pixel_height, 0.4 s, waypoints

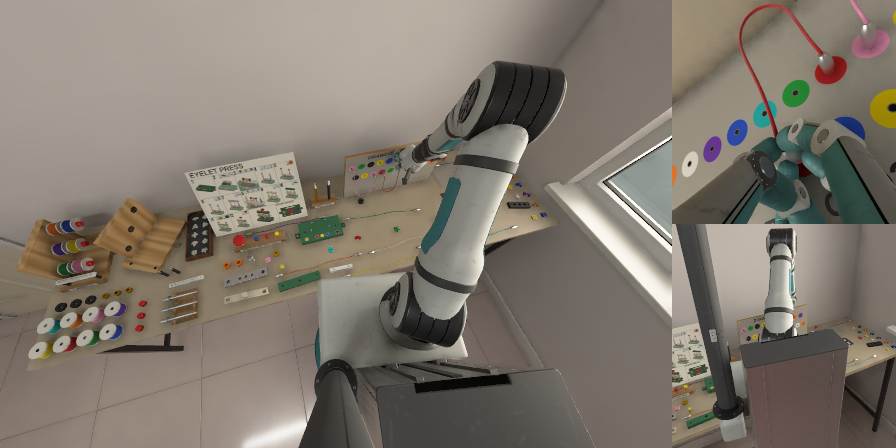R 280 716 688, -14 84 52, -22 -54 81, 36, tips 0 28 100, 7 -5 144, 11 22 148, -12 22 150, -7 -5 144. Base. Camera 917, 0 88 48, 100 0 0

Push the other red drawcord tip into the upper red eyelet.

R400162203501500500494t500500501i484508488m501489498r501496498l519505486 B500500500
